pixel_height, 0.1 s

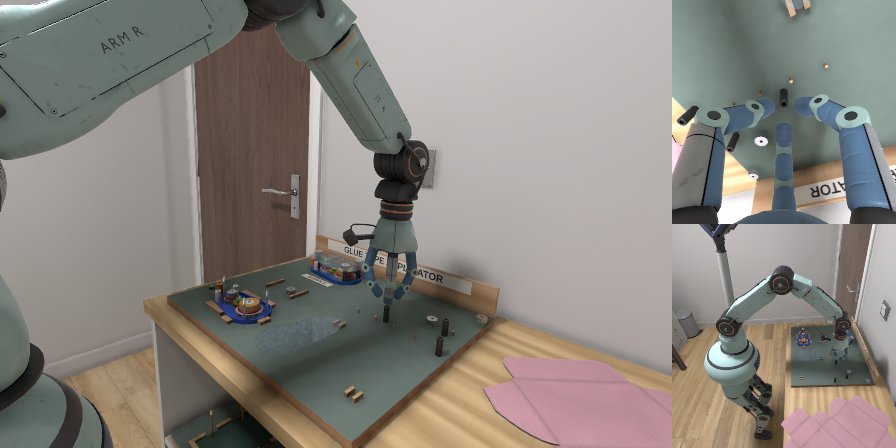R 112 280 637, -2 100 0, 13 1 99, 24, tips 0 -20 146, 17 10 146, -17 10 147. Base. Camera 357, 1 23 97, 100 -4 0

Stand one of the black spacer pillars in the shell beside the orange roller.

R387292077500500500501t500501500i500500500m500500500 B500500500
